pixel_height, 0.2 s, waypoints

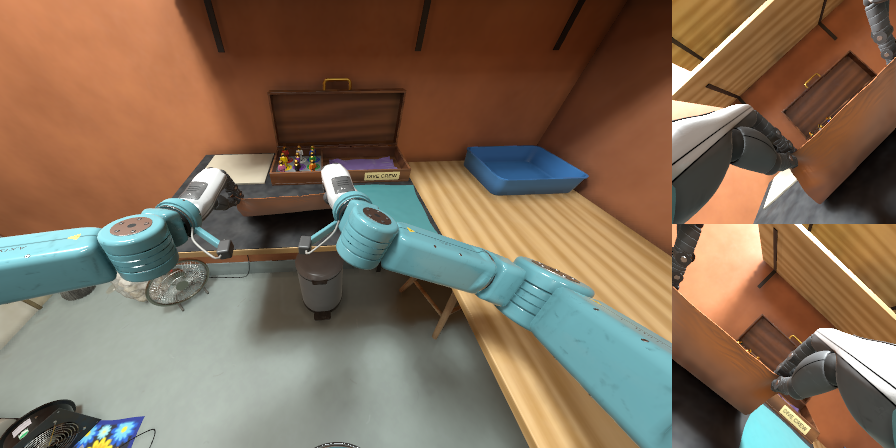R -14 291 415, -13 73 67, -15 -69 71, 0, tips 15 42 125, 21 52 126, 4 51 126. L -221 292 401, 6 73 68, -5 69 -73, 0, tips 15 -41 125, 23 -49 125, 4 -48 125. Base. Head -3 43. Camera 427, 0 68 73, 100 0 0

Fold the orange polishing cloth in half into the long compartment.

R328181158499500500500t502517494i499488495m501493497 L233185157499500500500t502481493i497513495m501505497 B500500500 E500499
